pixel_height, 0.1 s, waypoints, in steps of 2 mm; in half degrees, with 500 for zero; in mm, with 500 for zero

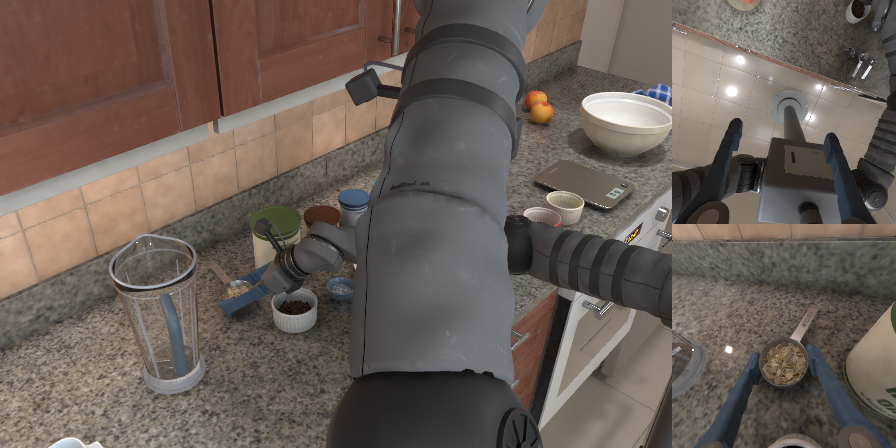R -200 827 994, -73 64 24, 31 0 95, 67. L 106 359 485, 0 100 0, 59 0 81, 124. Camera 1767, 0 55 83, 100 0 0

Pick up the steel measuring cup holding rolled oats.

R237292471500500500486
